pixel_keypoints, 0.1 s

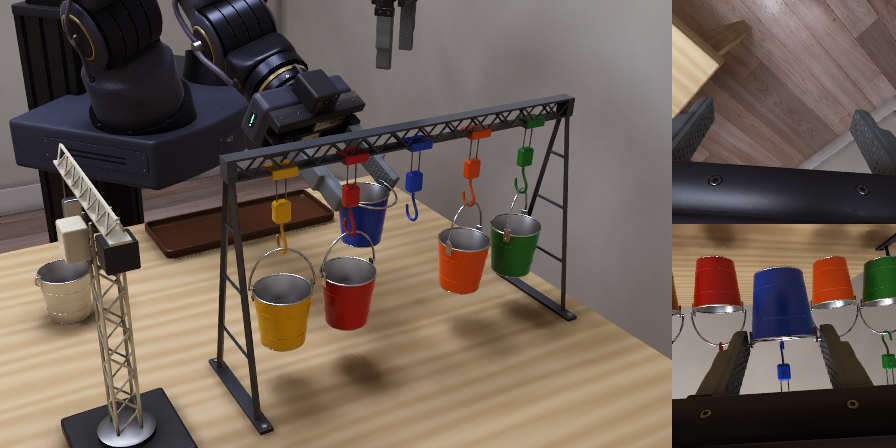R 24 -36 725, 58 74 -35, 73 -29 62, 56. L 86 -252 1118, -2 89 45, 33 -41 85, 110. Camera 426, 2 -90 -44

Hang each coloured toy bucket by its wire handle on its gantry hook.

R465324522501450504560425494 L563125500569226500545256500
